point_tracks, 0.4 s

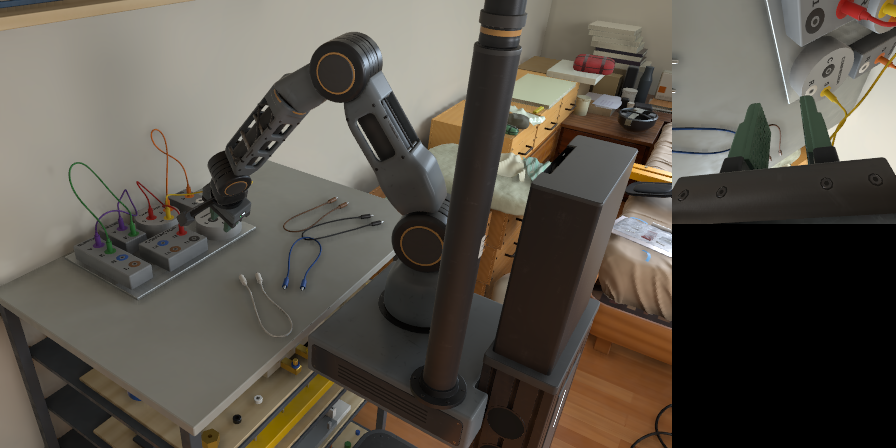R -250 -13 1284, -22 46 86, -73 -66 17, 31. Base. Camera 772, 4 -86 -50
0: (226.7, 190.1, 1.180)
1: (231.6, 224.6, 1.279)
2: (216.0, 209.7, 1.288)
base: (0.000, 0.000, 0.000)

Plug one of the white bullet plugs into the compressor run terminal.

0: (243.0, 220.9, 1.144)
1: (251.0, 237.7, 1.261)
2: (228.7, 231.0, 1.254)
